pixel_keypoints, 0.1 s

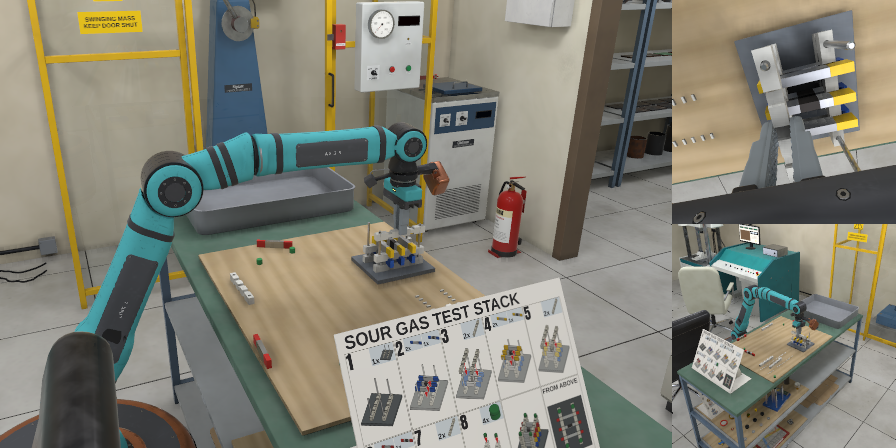R 163 11 1570, -1 92 39, -42 -36 83, 13. Base. Camera 758, 1 -92 -39

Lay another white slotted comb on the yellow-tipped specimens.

R564453507564521510561516503 B500500500
